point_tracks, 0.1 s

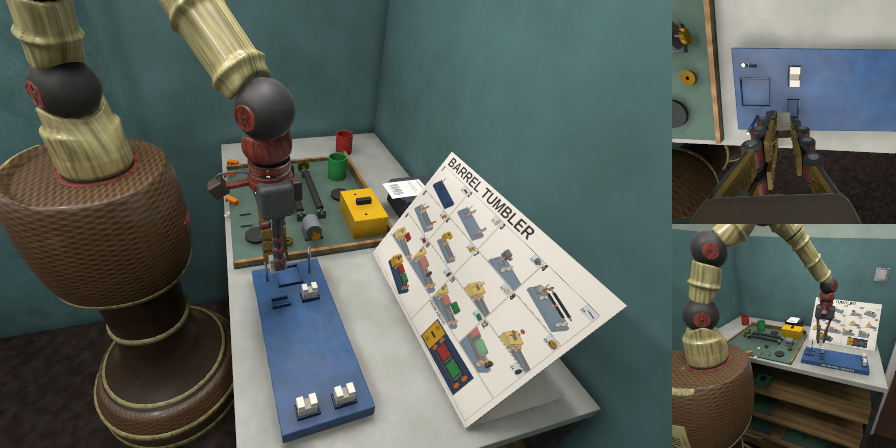R -108 61 658, -4 78 63, 36 60 -72, 15. Base. Camera 604, 4 -78 -62
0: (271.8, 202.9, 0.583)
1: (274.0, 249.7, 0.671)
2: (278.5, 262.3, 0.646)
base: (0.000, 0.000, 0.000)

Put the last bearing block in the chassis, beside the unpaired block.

0: (273.4, 227.1, 0.595)
1: (276.2, 271.9, 0.679)
2: (278.9, 282.2, 0.658)
